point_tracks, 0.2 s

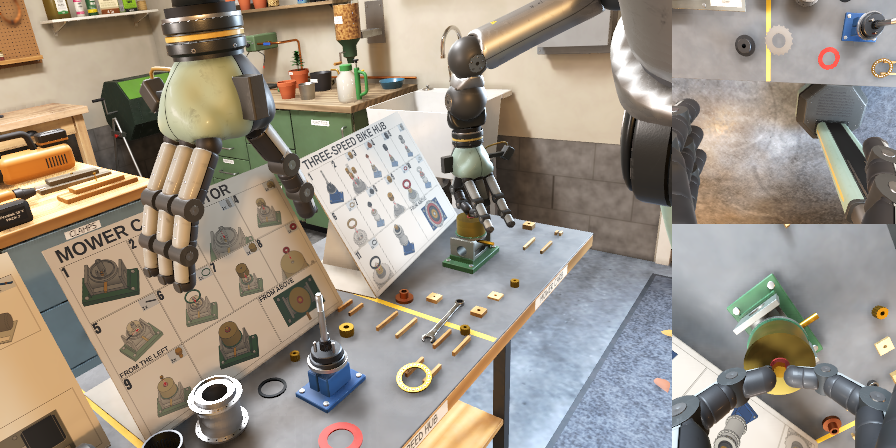R 275 -18 1090, 13 93 34, 31 29 -91, 5, tips 0 -15 129, 23 100 132, 0 8 131, -23 101 130. L -81 6 464, 11 92 38, 68 -35 65, 126, tips 0 76 145, 23 -74 147, 0 -74 147, -23 -74 147. Base. Camera 535, -11 -92 -39
0: (467.5, 156.6, 1.049)
1: (467.0, 212.3, 1.101)
2: (473.5, 215.7, 1.079)
3: (0.000, -0.015, 0.129)
4: (0.023, 0.100, 0.132)
5: (0.000, 0.008, 0.131)
6: (-0.023, 0.101, 0.130)
10: (214.6, 89.0, 0.418)
11: (302.3, 202.3, 0.511)
12: (167.4, 262.9, 0.416)
13: (0.000, 0.076, 0.145)
14: (0.023, -0.074, 0.147)
15: (0.000, -0.074, 0.147)
16: (-0.023, -0.074, 0.147)
base: (0.000, 0.000, 0.000)

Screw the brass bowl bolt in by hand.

0: (468.5, 156.8, 1.049)
1: (469.4, 212.7, 1.099)
2: (470.8, 216.0, 1.081)
3: (0.000, -0.011, 0.127)
4: (0.023, 0.101, 0.131)
5: (0.000, 0.005, 0.129)
6: (-0.023, 0.100, 0.130)
10: (214.9, 88.9, 0.418)
11: (302.5, 202.2, 0.511)
12: (167.6, 262.7, 0.416)
